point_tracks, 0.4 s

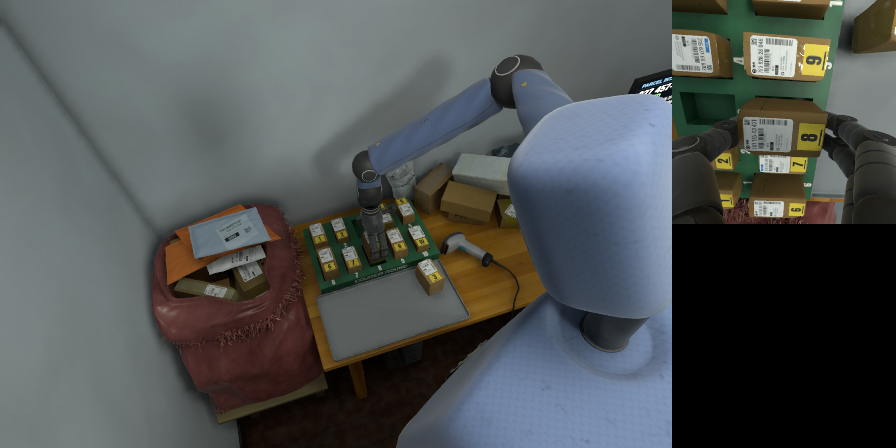R 130 66 1462, 11 63 76, 27 72 -64, 92, tips 0 -61 176, 15 54 178, -15 54 178. Base. Camera 2034, -11 -63 -77
0: (370.7, 219.8, 1.370)
1: (367.2, 230.0, 1.498)
2: (377.7, 254.4, 1.426)
3: (0.000, -0.061, 0.176)
4: (0.015, 0.054, 0.178)
5: (-0.015, 0.054, 0.178)
base: (0.000, 0.000, 0.000)

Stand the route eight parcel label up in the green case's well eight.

0: (370.9, 220.8, 1.372)
1: (368.0, 232.4, 1.495)
2: (377.1, 253.5, 1.433)
3: (0.000, -0.040, 0.175)
4: (0.015, 0.037, 0.177)
5: (-0.015, 0.037, 0.177)
